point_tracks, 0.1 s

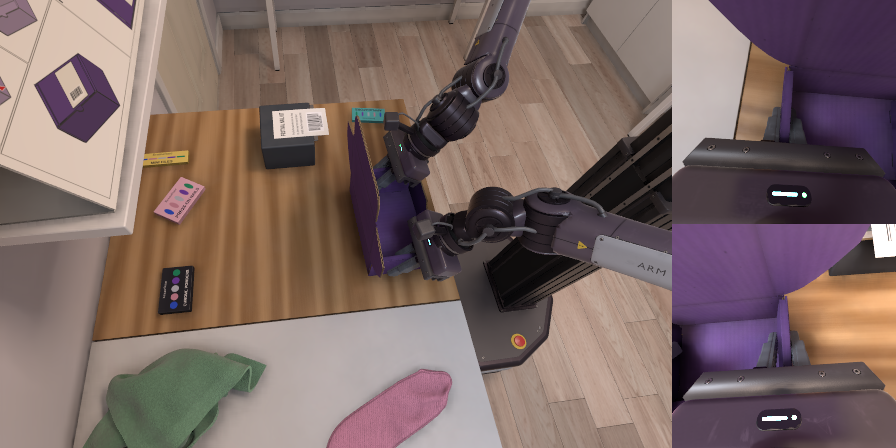R 77 -87 767, -59 47 65, -17 -87 47, 18. L 109 80 691, -60 45 66, -17 -88 45, 9. Base. Camera 668, 4 -46 -88
0: (414.2, 146.5, 0.689)
1: (374.0, 189.0, 0.758)
2: (369.9, 174.1, 0.776)
10: (443.6, 238.5, 0.611)
11: (391.2, 258.5, 0.697)
12: (394.9, 272.9, 0.684)
base: (0.000, 0.000, 0.000)

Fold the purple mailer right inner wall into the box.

0: (413.2, 148.0, 0.692)
1: (372.4, 186.2, 0.767)
2: (370.2, 178.1, 0.776)
10: (443.1, 240.3, 0.616)
11: (391.7, 262.4, 0.700)
12: (394.2, 272.3, 0.691)
